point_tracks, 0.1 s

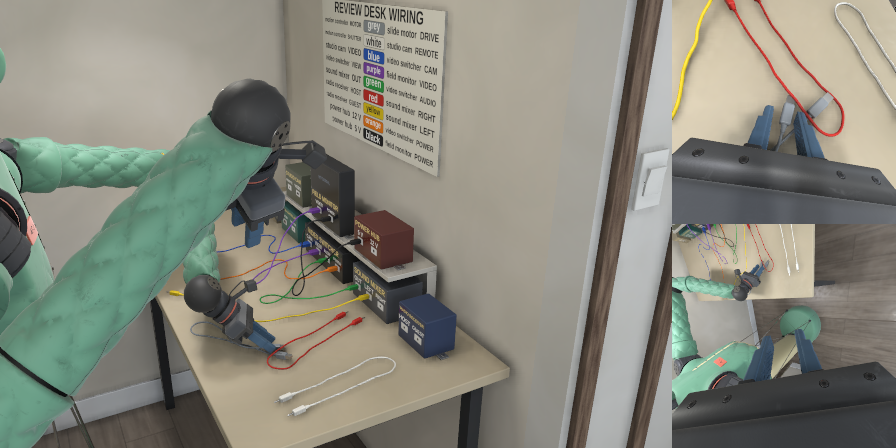R -124 5 882, -14 59 79, 52 73 -45, 30. L -163 291 1565, 71 61 34, 11 38 -92, 29. Base. Camera 890, -1 -92 -39
0: (247.8, 169.7, 0.786)
1: (236.9, 213.9, 0.893)
2: (253.3, 240.3, 0.870)
10: (230.9, 314.1, 1.524)
11: (268.6, 347.4, 1.542)
12: (268.4, 336.4, 1.587)
base: (0.000, 0.000, 0.000)

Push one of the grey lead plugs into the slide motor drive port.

0: (248.0, 169.8, 0.786)
1: (237.1, 214.0, 0.893)
2: (253.5, 240.4, 0.870)
10: (228.5, 310.1, 1.519)
11: (266.4, 343.6, 1.537)
12: (266.2, 332.6, 1.582)
